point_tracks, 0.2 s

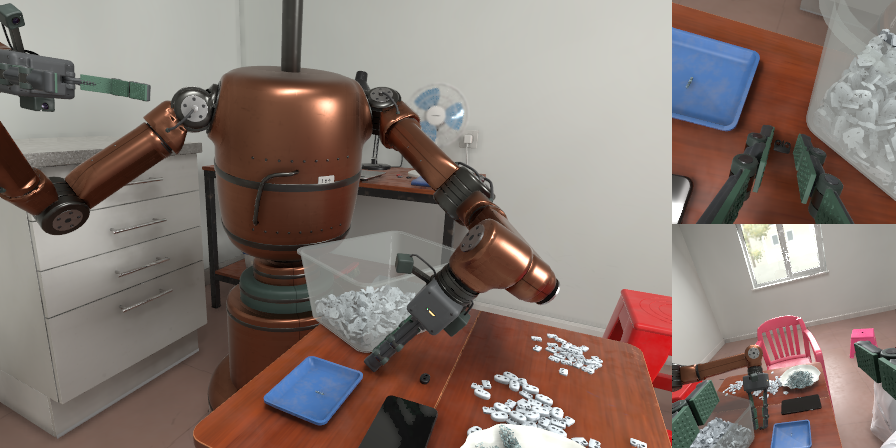R -322 -190 590, 91 24 -34, -38 20 -90, 138. L 77 224 724, -55 69 47, 47 -21 86, 26. Camera 1022, 2 -97 -25
0: (47.1, 76.9, 0.630)
1: (149.4, 92.3, 0.661)
2: (49.1, 81.4, 0.519)
10: (425.0, 311.6, 0.667)
11: (384.8, 346.8, 0.743)
12: (374.6, 359.5, 0.704)

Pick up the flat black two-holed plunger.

0: (47.2, 76.8, 0.630)
1: (149.6, 92.3, 0.661)
2: (49.3, 81.3, 0.519)
10: (424.7, 312.9, 0.668)
11: (384.7, 347.8, 0.745)
12: (374.4, 360.5, 0.705)
